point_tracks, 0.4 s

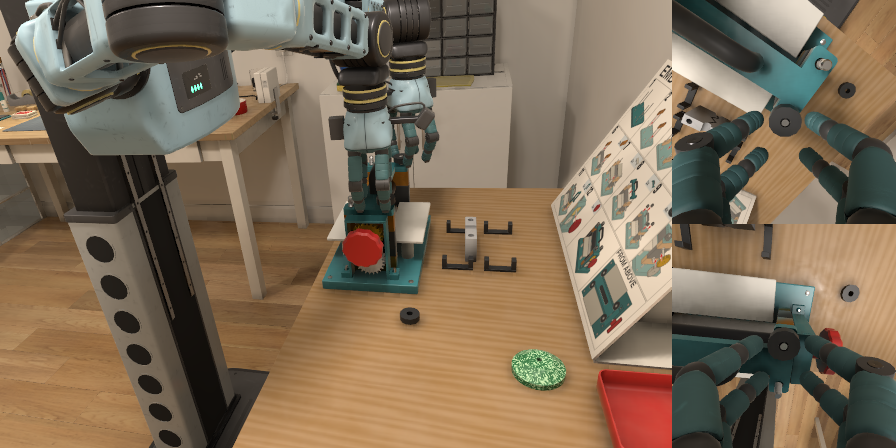R 56 -42 747, 11 88 46, -13 47 -87, 34, tips 19 -25 131, 19 25 131, -19 22 130, -19 -22 131. L 132 -126 891, 10 88 46, -31 -41 86, 34, tips 18 25 131, 19 -25 131, -19 -22 130, -19 22 131. Base. Camera 1257, -10 -88 -46
0: (365.9, 115.8, 0.692)
1: (373.6, 187.5, 0.771)
2: (371.2, 203.0, 0.723)
3: (0.019, -0.025, 0.131)
4: (0.019, 0.025, 0.131)
5: (-0.019, 0.022, 0.130)
6: (-0.019, -0.022, 0.131)
10: (407.2, 83.3, 0.836)
11: (403.0, 147.5, 0.914)
12: (416.5, 156.3, 0.868)
13: (0.018, 0.025, 0.131)
14: (0.019, -0.025, 0.131)
15: (-0.019, -0.022, 0.130)
16: (-0.019, 0.022, 0.131)
base: (0.000, 0.000, 0.000)

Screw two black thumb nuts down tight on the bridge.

0: (374.0, 116.4, 0.685)
1: (369.5, 190.7, 0.762)
2: (390.8, 202.0, 0.719)
5: (-0.019, 0.024, 0.131)
6: (-0.019, -0.025, 0.131)
10: (401.7, 82.7, 0.845)
11: (390.9, 148.9, 0.914)
12: (418.4, 152.1, 0.886)
14: (0.019, -0.026, 0.131)
15: (-0.019, -0.025, 0.131)
16: (-0.019, 0.025, 0.131)
